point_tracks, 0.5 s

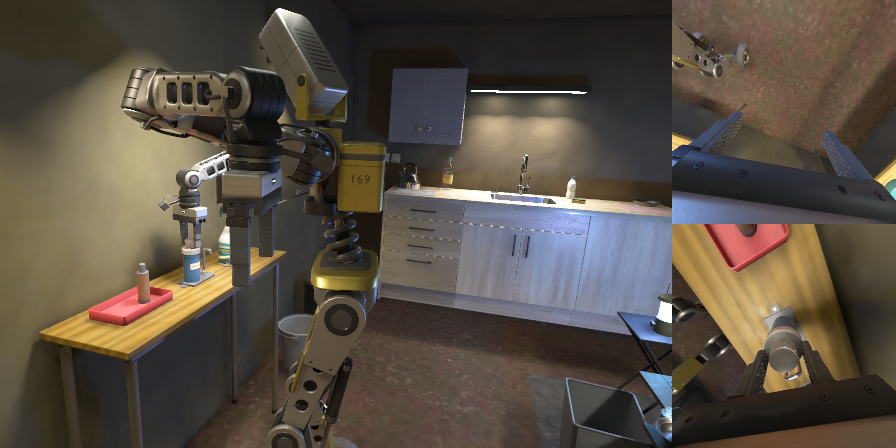R -471 61 1375, -4 97 22, -86 -14 49, 46. L -106 49 556, -4 97 22, -8 22 -97, 110. Base. Camera 517, 4 -97 -22
0: (188.7, 205.5, 1.348)
1: (197.2, 243.6, 1.358)
2: (183.0, 240.2, 1.391)
10: (253.7, 168.3, 0.529)
11: (239.1, 276.8, 0.492)
12: (265.9, 246.5, 0.619)
base: (0.000, 0.000, 0.000)

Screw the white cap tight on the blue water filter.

0: (188.6, 205.2, 1.347)
1: (200.7, 241.4, 1.381)
2: (179.1, 241.8, 1.366)
10: (253.9, 168.2, 0.529)
11: (239.3, 276.7, 0.492)
12: (266.1, 246.4, 0.619)
